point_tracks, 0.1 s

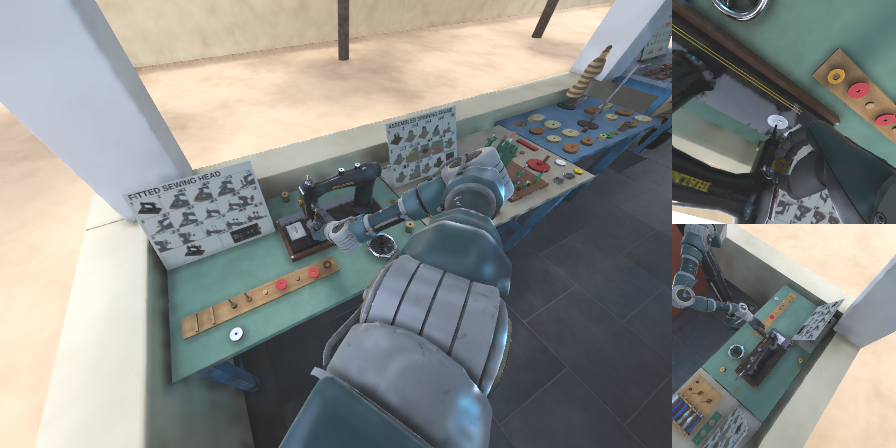R -57 -35 822, -44 -69 57, -12 68 73, 17, tips 13 30 124, 25 62 125, 6 63 125, -10 40 60, -21 40 55. Base. Head -57 50. Camera 796, 0 -64 -77
0: (333.6, 238.0, 0.753)
1: (318.9, 209.1, 0.808)
2: (318.2, 216.6, 0.835)
3: (0.013, 0.030, 0.124)
4: (0.025, 0.062, 0.125)
5: (0.006, 0.063, 0.125)
6: (-0.010, 0.040, 0.060)
7: (-0.021, 0.040, 0.055)
base: (0.000, 0.000, 0.000)
head: (-0.990, 0.875)

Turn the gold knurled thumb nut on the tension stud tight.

0: (334.1, 237.8, 0.755)
1: (319.9, 210.4, 0.816)
2: (317.9, 215.1, 0.829)
3: (0.017, 0.052, 0.117)
4: (0.022, 0.049, 0.121)
5: (0.006, 0.052, 0.121)
6: (-0.010, 0.040, 0.058)
7: (-0.021, 0.040, 0.053)
